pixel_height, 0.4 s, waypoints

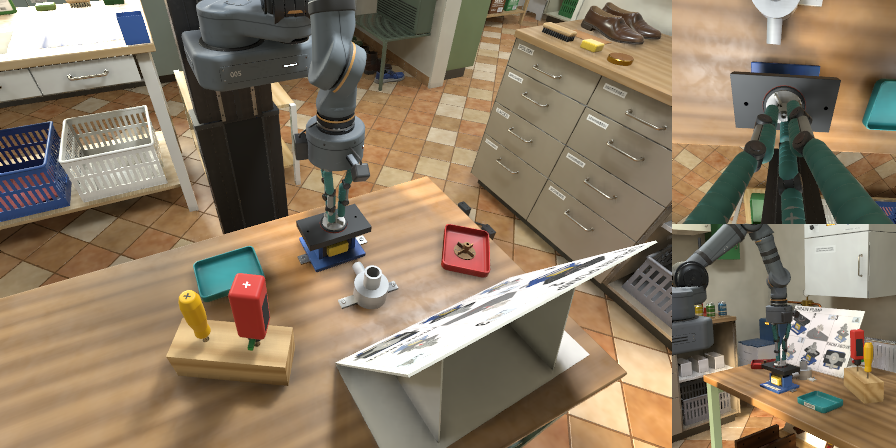R 6 518 563, 0 100 1, -34 1 -94, 13. Base. Camera 637, 1 70 71, 100 -2 0

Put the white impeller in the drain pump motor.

R333211120500501500518
